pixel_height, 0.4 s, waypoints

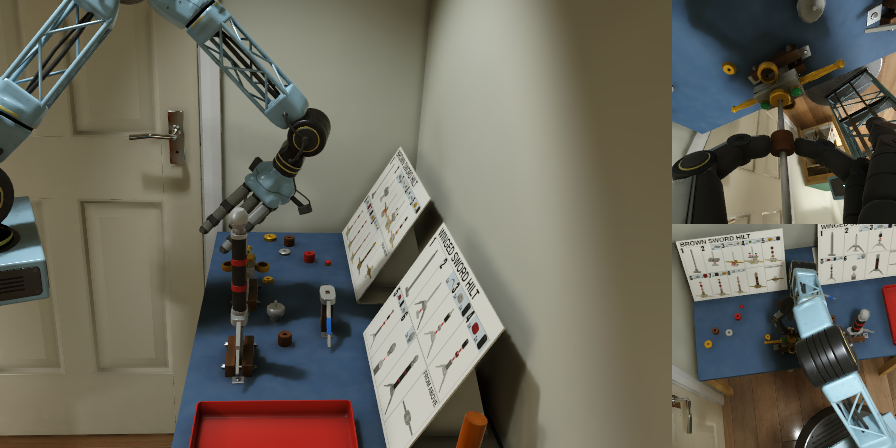R -182 606 1464, -51 84 16, -43 -10 -90, 24, tips 0 -27 158, 30 110 168, 0 21 160, -30 110 168. Camera 791, 2 37 93, 100 -4 0

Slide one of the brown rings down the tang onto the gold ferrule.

R243246134500500499485t500504498i500492505m500494498r500489505
